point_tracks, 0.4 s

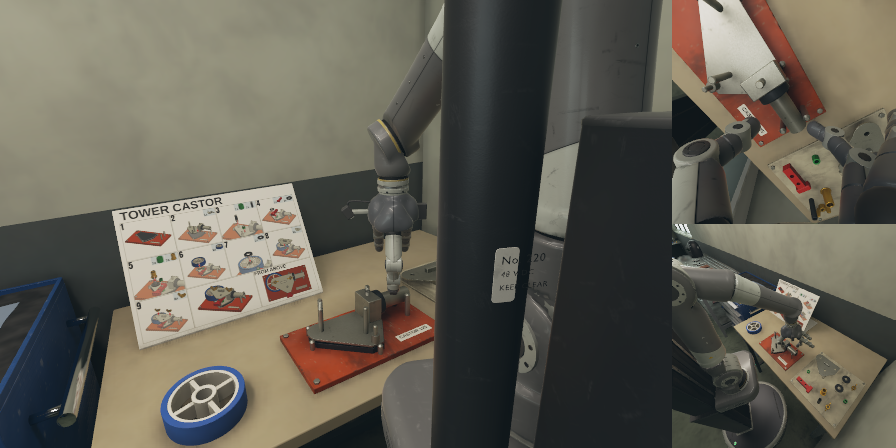R 120 104 730, 5 95 30, 13 -31 94, 60, tips 0 -43 176, 30 123 158, 0 41 178, -30 123 158. Base. Camera 435, -6 -95 -31
0: (392.0, 217.9, 0.694)
1: (392.4, 281.2, 0.692)
2: (391.5, 264.4, 0.768)
3: (0.000, -0.043, 0.176)
4: (0.030, 0.123, 0.158)
5: (0.000, 0.041, 0.178)
6: (-0.030, 0.123, 0.158)
base: (0.000, 0.000, 0.000)

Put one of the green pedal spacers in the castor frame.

0: (423.0, 216.9, 0.726)
1: (416.3, 273.3, 0.744)
2: (427.1, 264.6, 0.782)
3: (0.000, -0.029, 0.175)
4: (0.030, 0.122, 0.159)
5: (0.000, 0.024, 0.176)
6: (-0.030, 0.122, 0.159)
